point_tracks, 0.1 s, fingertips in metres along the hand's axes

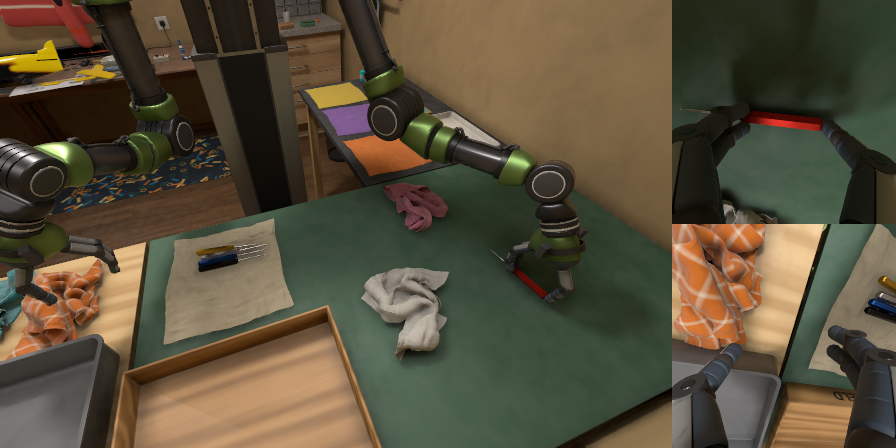R -491 109 585, 10 67 73, 77 -52 37, 95, tips 0 -56 146, 12 55 147, -12 55 146. L 434 125 674, 4 71 70, 39 64 -67, 78, tips 0 49 145, 12 -46 146, -12 -45 146. Base. Camera 600, -4 -71 -70
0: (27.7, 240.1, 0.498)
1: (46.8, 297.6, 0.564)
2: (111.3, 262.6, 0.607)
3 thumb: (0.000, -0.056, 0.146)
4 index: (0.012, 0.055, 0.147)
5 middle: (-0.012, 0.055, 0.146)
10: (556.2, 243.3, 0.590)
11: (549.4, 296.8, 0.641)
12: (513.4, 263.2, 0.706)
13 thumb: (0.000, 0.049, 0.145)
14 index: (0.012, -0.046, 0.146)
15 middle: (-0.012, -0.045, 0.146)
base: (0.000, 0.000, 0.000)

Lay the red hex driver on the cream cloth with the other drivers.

0: (27.6, 240.2, 0.498)
1: (46.8, 297.7, 0.564)
2: (111.2, 262.6, 0.607)
10: (559.8, 238.1, 0.580)
11: (549.5, 290.0, 0.636)
12: (518.5, 261.7, 0.691)
13 thumb: (0.000, 0.041, 0.145)
14 index: (0.012, -0.038, 0.146)
15 middle: (-0.012, -0.038, 0.146)
